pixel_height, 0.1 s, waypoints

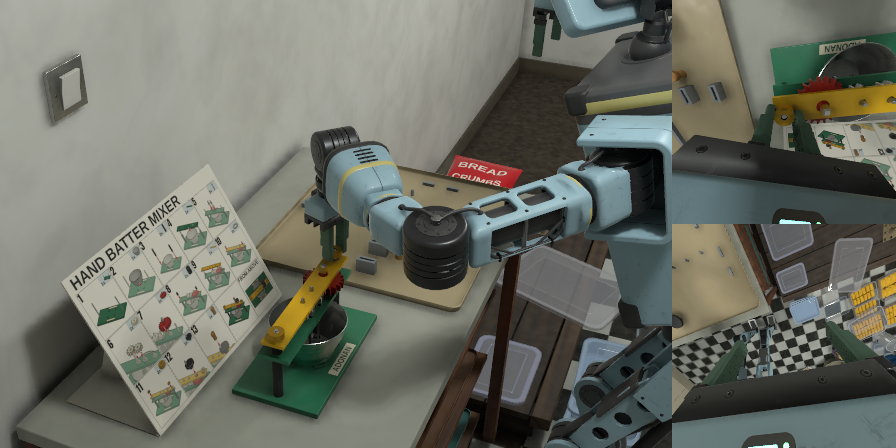R 478 721 1909, 0 100 0, 52 0 86, 110. L 2 913 1358, -1 100 0, -67 0 -74, 26. Base. Camera 1067, 0 53 85, 100 -1 0

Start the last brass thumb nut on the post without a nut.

R547041346500500500500 L334248155500499500510 B500500500
